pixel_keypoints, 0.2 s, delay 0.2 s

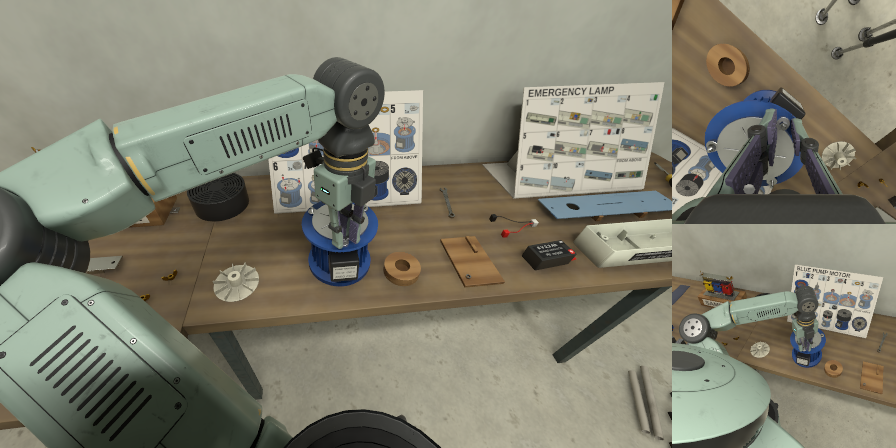R 14 19 512, 0 73 68, -70 49 -52, 18. Base. Camera 514, 0 -73 -68

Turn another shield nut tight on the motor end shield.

R509433499506503507509526492
